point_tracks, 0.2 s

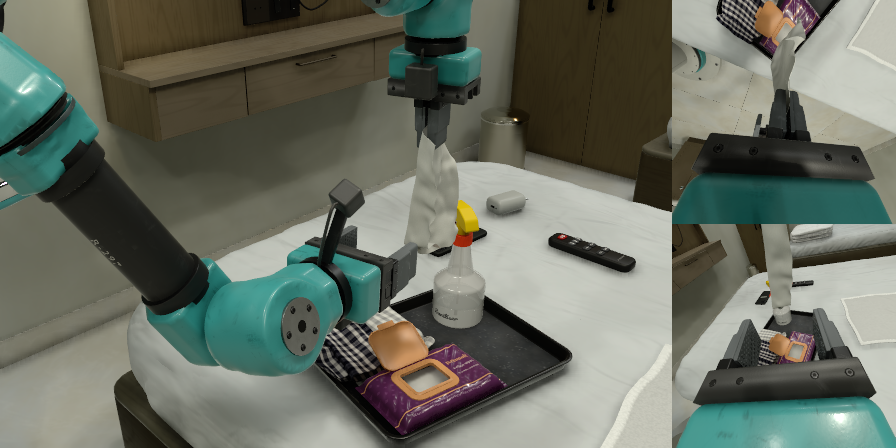R 45 32 775, 56 -31 77, 83 24 -51, 65. L 115 -106 848, 2 90 44, 87 20 -46, 2. Camera 1170, -2 -90 -44
0: (312.1, 295.2, 0.682)
1: (343.5, 242.6, 0.796)
2: (410.5, 262.6, 0.753)
10: (434.9, 32.7, 0.795)
11: (439.5, 135.7, 0.843)
12: (422.7, 133.1, 0.853)

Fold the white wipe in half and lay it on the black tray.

0: (329.5, 280.7, 0.701)
1: (351.8, 226.9, 0.815)
2: (423.9, 245.4, 0.771)
10: (434.8, 32.7, 0.795)
11: (438.8, 135.6, 0.844)
12: (423.3, 133.2, 0.853)
